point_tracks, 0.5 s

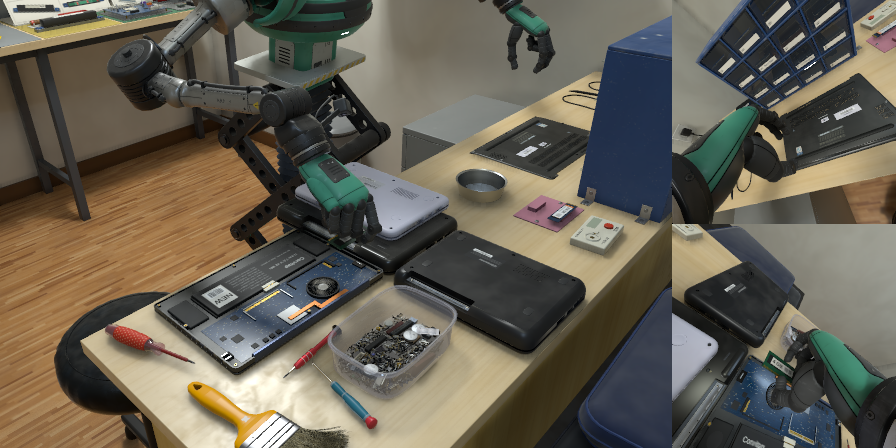R 20 24 929, 3 86 51, 73 33 -60, 14, tips 17 26 107, 17 66 108, 6 45 63, -10 43 56, -22 42 51. L 452 -377 1435, 5 86 50, -82 -26 52, 40, tips 15 -20 124, 23 -74 125, 6 -74 125, -10 -40 66, -21 -39 60. Base. Camera 584, -2 -86 -51
0: (346.4, 167.7, 0.868)
1: (340.0, 234.6, 0.939)
2: (356.7, 242.2, 0.919)
3: (0.017, 0.026, 0.107)
4: (0.017, 0.066, 0.108)
5: (0.006, 0.045, 0.063)
6: (-0.010, 0.043, 0.056)
7: (-0.022, 0.042, 0.051)
10: (531.3, 12.0, 1.375)
11: (513.2, 62.9, 1.450)
12: (537.8, 66.0, 1.419)
13: (0.015, -0.020, 0.124)
14: (0.023, -0.074, 0.125)
15: (0.006, -0.074, 0.125)
16: (-0.010, -0.040, 0.066)
17: (-0.021, -0.039, 0.060)
base: (0.000, 0.000, 0.000)

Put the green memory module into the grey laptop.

0: (280.1, 199.5, 0.826)
1: (281.6, 268.6, 0.894)
2: (290.9, 273.8, 0.882)
3: (0.018, 0.032, 0.105)
4: (0.019, 0.060, 0.105)
10: (531.3, 12.0, 1.375)
11: (513.1, 62.9, 1.450)
12: (537.9, 66.0, 1.419)
13: (0.015, -0.019, 0.124)
14: (0.023, -0.074, 0.126)
15: (0.006, -0.075, 0.125)
